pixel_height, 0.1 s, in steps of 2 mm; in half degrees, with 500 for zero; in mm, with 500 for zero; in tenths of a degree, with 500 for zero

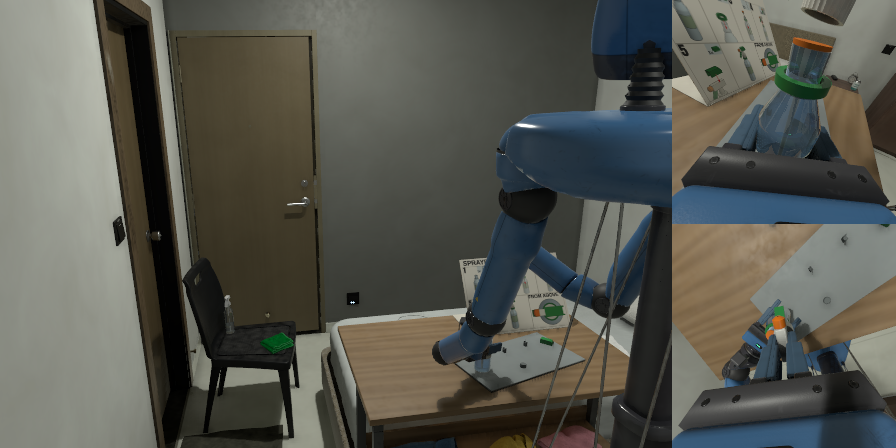R 511 678 1457, -9 99 10, 99 10 -9, 13. L 503 837 1470, 82 17 54, 55 0 -83, 57. Base. Camera 1735, -1 27 96, 100 2 0

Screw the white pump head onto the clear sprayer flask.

R490302527495452490494 L489342449500500500489 B500500500
